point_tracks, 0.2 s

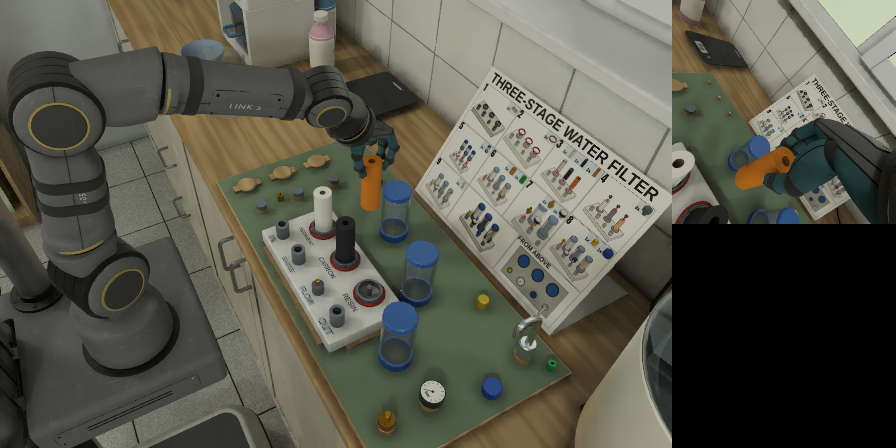R 59 -94 900, 1 69 73, 76 -48 44, 26, tips 13 21 104, 18 59 105, 3 58 105. Base. Camera 822, -1 -69 -72
0: (373.5, 104.5, 0.813)
1: (360.6, 172.0, 0.890)
2: (380.7, 160.0, 0.910)
3: (0.013, 0.021, 0.104)
4: (0.018, 0.059, 0.105)
5: (0.003, 0.058, 0.105)
base: (0.000, 0.000, 0.000)

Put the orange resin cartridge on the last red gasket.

0: (374.5, 132.0, 0.767)
1: (363.3, 198.6, 0.847)
2: (378.2, 190.0, 0.860)
3: (0.015, 0.036, 0.100)
4: (0.018, 0.048, 0.102)
5: (0.004, 0.054, 0.104)
